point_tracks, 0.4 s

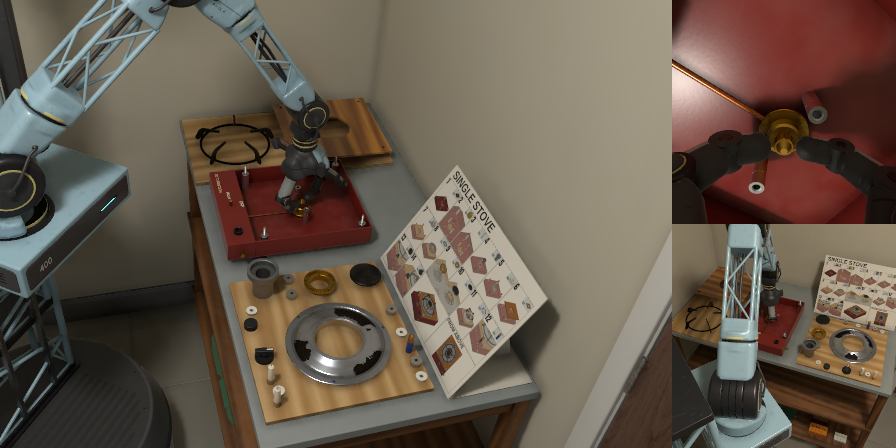R -86 -53 1890, -8 75 65, 67 -44 59, 21, tips 0 -24 158, 30 123 158, 0 21 160, -30 123 158. Base. Camera 1247, 8 -75 -65
0: (302.8, 163.4, 1.812)
1: (294.7, 205.5, 1.878)
2: (306.2, 198.5, 1.902)
3: (0.000, -0.024, 0.158)
4: (0.030, 0.123, 0.158)
5: (0.000, 0.021, 0.160)
6: (-0.030, 0.123, 0.158)
base: (0.000, 0.000, 0.000)

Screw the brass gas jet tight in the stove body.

0: (303.3, 163.7, 1.813)
1: (298.3, 205.8, 1.879)
2: (303.3, 198.9, 1.902)
3: (0.000, -0.019, 0.158)
4: (0.030, 0.125, 0.156)
5: (0.000, 0.015, 0.160)
6: (-0.030, 0.125, 0.156)
